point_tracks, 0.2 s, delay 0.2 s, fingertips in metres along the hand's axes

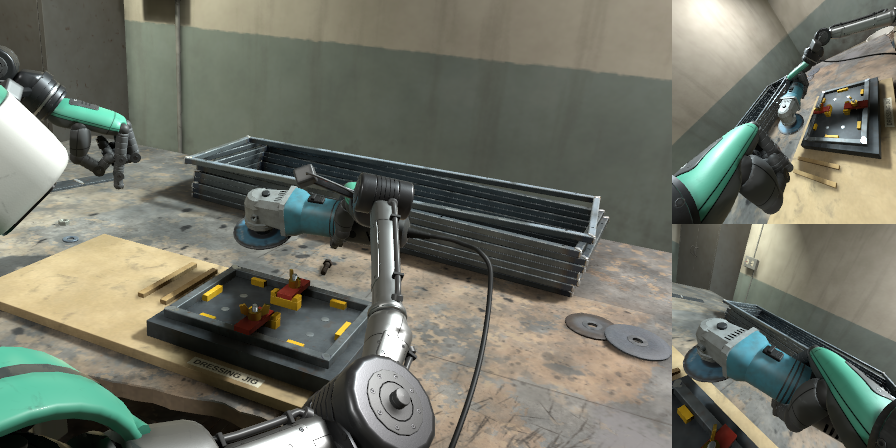R 3 17 1010, -30 66 69, 15 -68 72, 19, tips 17 29 121, 20 69 123, 4 58 121, -12 64 120, -28 69 109. L -326 -64 951, 16 90 41, -93 27 -23, 0, tips 21 -44 80, 18 -45 124, 6 -44 74, -10 -40 66, -23 -38 60. Base. Camera 500, 7 -93 -35
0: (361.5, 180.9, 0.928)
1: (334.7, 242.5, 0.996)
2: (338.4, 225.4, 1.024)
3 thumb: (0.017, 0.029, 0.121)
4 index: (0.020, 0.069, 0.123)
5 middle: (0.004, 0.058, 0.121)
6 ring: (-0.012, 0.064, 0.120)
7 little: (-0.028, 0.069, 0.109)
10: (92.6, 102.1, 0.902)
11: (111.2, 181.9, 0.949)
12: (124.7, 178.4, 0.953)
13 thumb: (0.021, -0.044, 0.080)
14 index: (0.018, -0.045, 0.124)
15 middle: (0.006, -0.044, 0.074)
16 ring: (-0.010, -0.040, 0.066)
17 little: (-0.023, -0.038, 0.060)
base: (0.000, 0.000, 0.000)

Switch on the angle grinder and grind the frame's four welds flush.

0: (363.0, 177.8, 0.923)
1: (335.1, 235.6, 0.997)
2: (337.4, 225.2, 1.014)
3 thumb: (0.021, 0.062, 0.107)
4 index: (0.020, 0.050, 0.118)
7 little: (-0.027, 0.067, 0.109)
10: (91.2, 101.3, 0.899)
11: (110.1, 181.2, 0.947)
12: (123.6, 177.8, 0.951)
14 index: (0.017, -0.047, 0.124)
16 ring: (-0.010, -0.040, 0.067)
